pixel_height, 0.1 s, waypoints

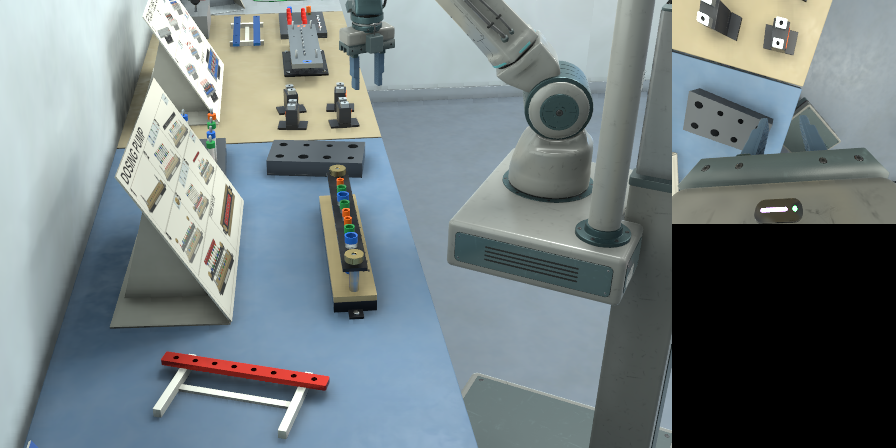R 59 696 1920, 0 100 1, 90 -1 43, 44. Base. Camera 844, -1 48 88, 100 1 0

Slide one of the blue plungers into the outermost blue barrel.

R366080148500501500500 B520501575
